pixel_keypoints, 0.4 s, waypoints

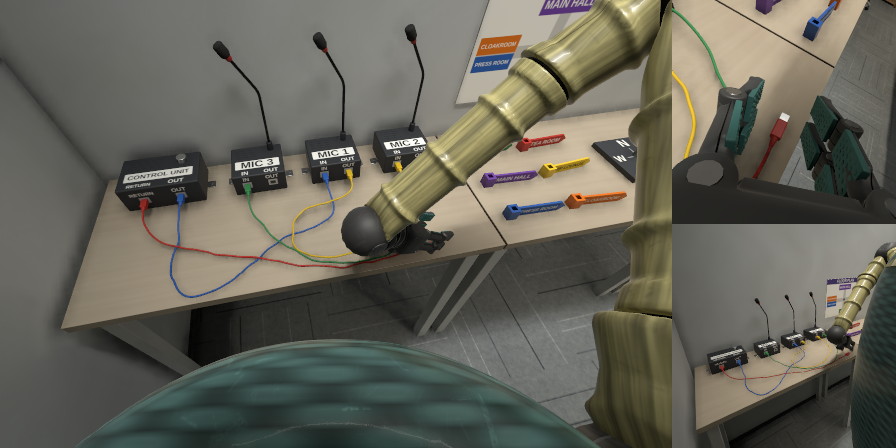R 216 15 701, 71 1 70, 50 69 -52, 50. Base. Camera 634, 0 -61 -79

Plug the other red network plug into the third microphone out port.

R564523559589512539601535554 B500500500
